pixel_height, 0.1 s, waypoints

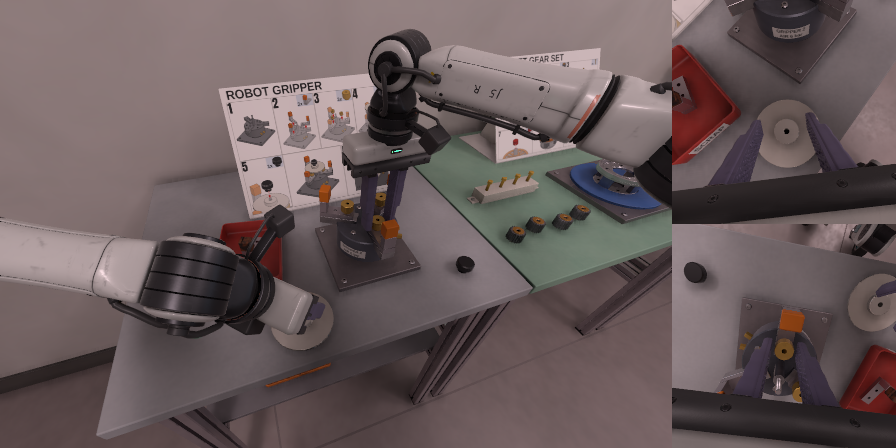R 77 350 387, 0 100 0, -94 0 -34, 33. L -61 416 256, 22 86 45, 90 0 -44, 60. Head -1 43. Camera 475, 0 68 73, 100 0 0

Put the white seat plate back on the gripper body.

R377218126500500500467 L299300060500499500500 E499500
